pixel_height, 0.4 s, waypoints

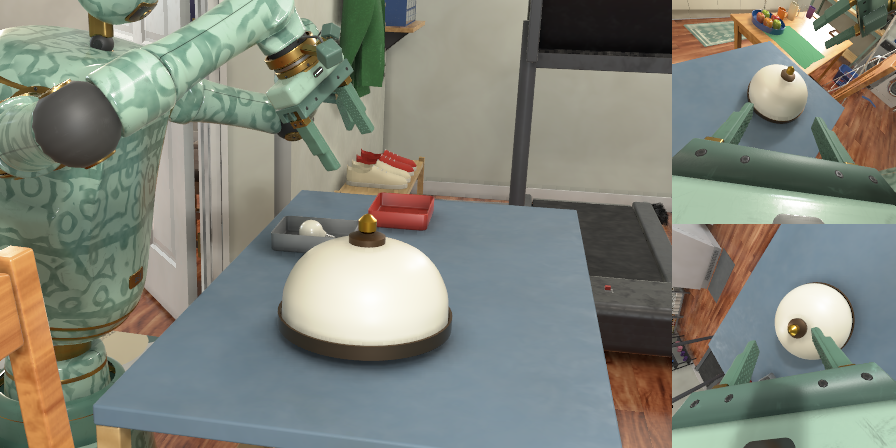R 20 241 1168, 52 84 15, -54 46 -71, 74. L -15 259 1445, 26 50 -83, -91 -15 -38, 82. Base. Camera 526, 1 29 96, 100 -2 0

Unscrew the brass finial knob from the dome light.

R359161255511549539485 L329155220507505487495 B500500500
